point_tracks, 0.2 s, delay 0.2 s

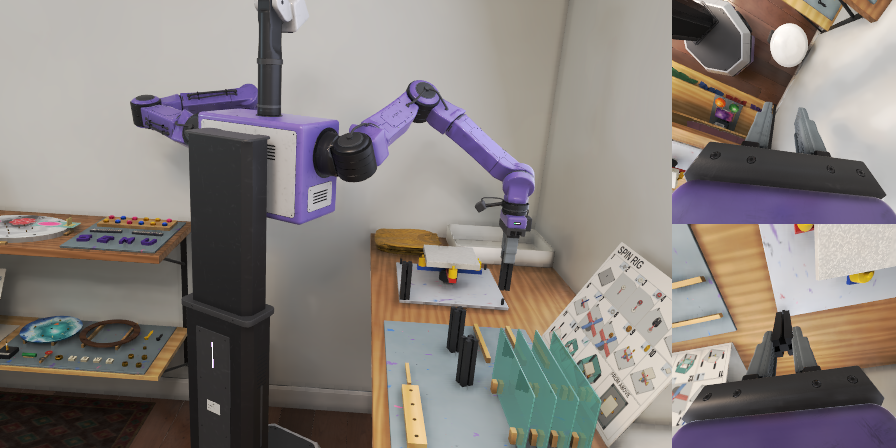R 464 88 1559, -5 96 29, 7 -29 95, 26. L -298 -224 1995, -5 96 29, -23 -29 93, 33. Base. Camera 666, 5 -96 -29
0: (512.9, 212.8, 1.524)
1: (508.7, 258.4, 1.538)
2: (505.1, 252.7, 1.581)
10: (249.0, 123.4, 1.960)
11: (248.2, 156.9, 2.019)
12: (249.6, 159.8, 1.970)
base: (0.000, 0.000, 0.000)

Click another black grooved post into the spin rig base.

0: (511.4, 223.9, 1.533)
1: (506.3, 267.4, 1.559)
2: (504.8, 264.8, 1.578)
10: (249.1, 123.4, 1.960)
11: (248.3, 156.9, 2.019)
12: (249.7, 159.8, 1.970)
